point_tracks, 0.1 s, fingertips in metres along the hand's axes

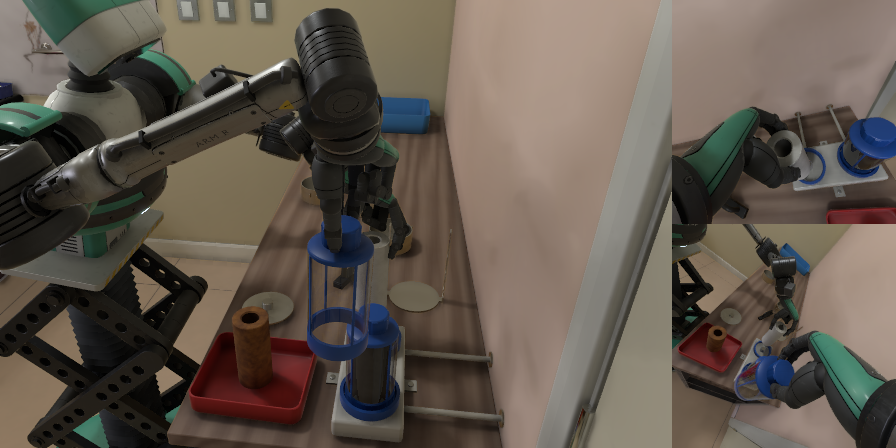R 4 5 569, -1 88 48, 20 -47 86, 34, tips 16 22 124, 24 71 125, 6 72 126, -10 43 56, -22 42 50. L 62 42 852, 2 99 16, -99 4 -9, 47, tips 15 -11 125, 25 -72 125, 6 -74 125, -10 -43 55, -22 -42 51. Base. Camera 656, 0 -88 -48
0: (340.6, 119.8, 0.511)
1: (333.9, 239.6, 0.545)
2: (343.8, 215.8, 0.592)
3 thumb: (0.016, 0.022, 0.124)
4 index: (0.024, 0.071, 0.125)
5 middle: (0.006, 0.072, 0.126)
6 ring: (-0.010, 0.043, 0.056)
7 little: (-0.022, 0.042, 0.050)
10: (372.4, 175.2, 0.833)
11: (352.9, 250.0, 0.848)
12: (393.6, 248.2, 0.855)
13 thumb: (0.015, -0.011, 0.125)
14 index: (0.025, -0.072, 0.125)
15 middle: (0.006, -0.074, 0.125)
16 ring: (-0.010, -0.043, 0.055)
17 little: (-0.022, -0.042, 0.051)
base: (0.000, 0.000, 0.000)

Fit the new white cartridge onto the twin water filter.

0: (340.1, 118.8, 0.511)
1: (334.9, 235.2, 0.552)
2: (342.2, 217.8, 0.586)
3 thumb: (0.017, 0.050, 0.115)
4 index: (0.022, 0.058, 0.121)
5 middle: (0.006, 0.057, 0.120)
6 ring: (-0.010, 0.042, 0.056)
7 little: (-0.021, 0.042, 0.051)
10: (375.6, 190.9, 0.822)
11: (361.6, 266.4, 0.839)
12: (393.4, 264.2, 0.845)
13 thumb: (0.019, -0.057, 0.110)
14 index: (0.021, -0.047, 0.117)
15 middle: (0.005, -0.051, 0.116)
16 ring: (-0.010, -0.044, 0.055)
17 little: (-0.021, -0.041, 0.051)
